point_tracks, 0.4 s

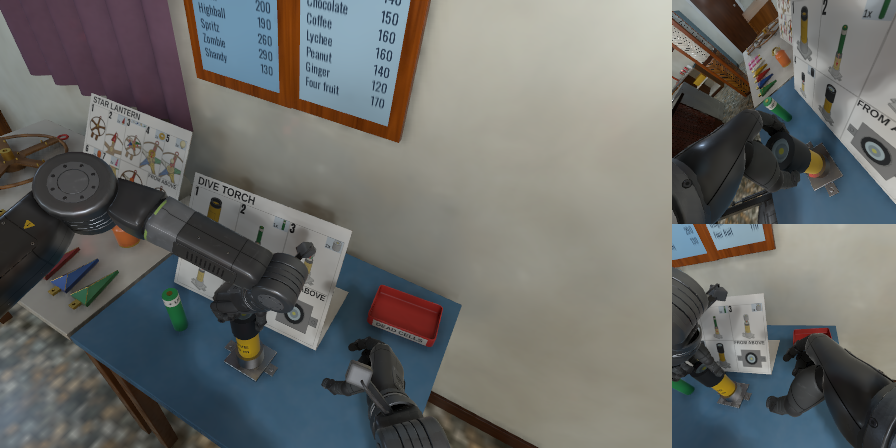R 11 231 622, -64 23 74, 56 -53 64, 41, tips 15 8 124, 15 85 126, 6 43 74, -10 40 66, -21 39 59. L -181 184 753, -7 73 68, 86 39 -33, 55, tips 14 -11 124, 24 -81 125, 6 -81 125, -10 -43 56, -22 -42 51. Base. Camera 819, 7 -74 -67
0: (397.1, 367.7, 0.534)
1: (331.3, 378.3, 0.603)
2: (351.7, 349.7, 0.642)
3: (0.015, 0.008, 0.124)
4: (0.015, 0.085, 0.126)
5: (0.006, 0.043, 0.074)
6: (-0.010, 0.040, 0.066)
7: (-0.021, 0.039, 0.059)
10: (237.7, 276.9, 0.672)
11: (258.7, 324.2, 0.741)
12: (229.3, 306.8, 0.765)
13: (0.014, -0.011, 0.124)
14: (0.024, -0.081, 0.125)
15: (0.006, -0.081, 0.125)
16: (-0.010, -0.043, 0.056)
17: (-0.022, -0.042, 0.051)
base: (0.000, 0.000, 0.000)

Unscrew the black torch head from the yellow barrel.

0: (397.3, 367.7, 0.533)
1: (331.4, 378.2, 0.602)
2: (351.7, 349.7, 0.641)
3: (0.015, 0.008, 0.125)
7: (-0.021, 0.039, 0.060)
10: (238.0, 277.1, 0.672)
11: (251.7, 331.9, 0.727)
12: (236.5, 300.8, 0.777)
13: (0.014, -0.008, 0.124)
14: (0.024, -0.084, 0.125)
15: (0.006, -0.085, 0.125)
16: (-0.011, -0.043, 0.056)
17: (-0.021, -0.041, 0.052)
